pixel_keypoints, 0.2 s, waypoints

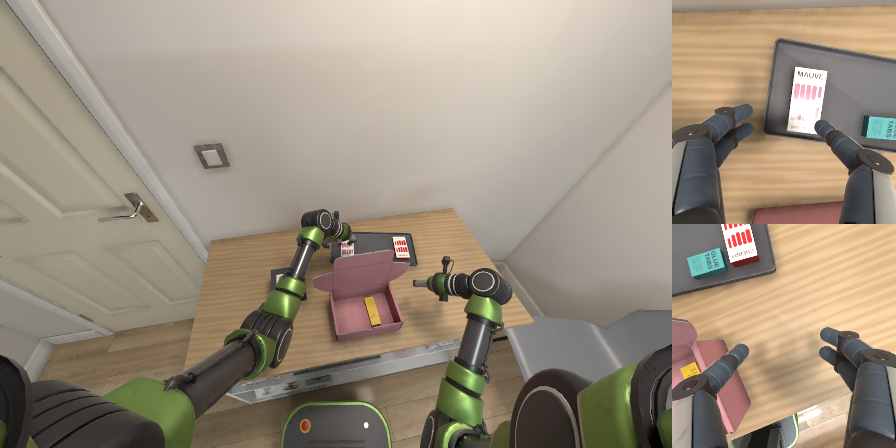R 318 210 800, 6 30 95, 99 12 -10, 79, tips 0 -48 145, 12 47 147, -12 47 147. L 10 76 945, -1 38 93, 100 -3 2, 67, tips 0 43 145, 12 -42 147, -12 -42 147. Base. Camera 853, 0 -67 -75

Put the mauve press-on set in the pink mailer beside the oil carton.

R607588502578588503611594501t500500500i500500500m500500500 L512510536523525531499525533t500500501i500500500m500500500 B500500500
